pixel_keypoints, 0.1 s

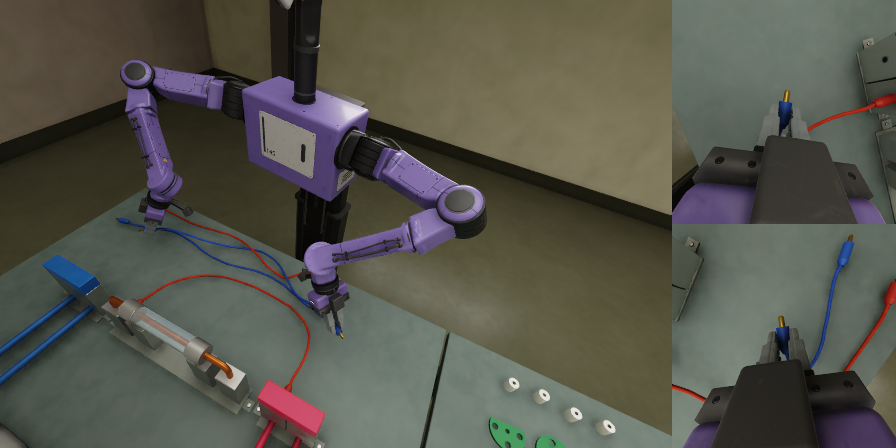R -618 15 1013, -53 66 53, -22 -71 67, 17. L -2 273 819, 17 90 39, -79 36 -49, 17. Base. Camera 876, 12 -71 -70

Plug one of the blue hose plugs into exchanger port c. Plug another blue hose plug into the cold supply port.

R312467458304511461304504450 L467593443471656448478651436 B500500500
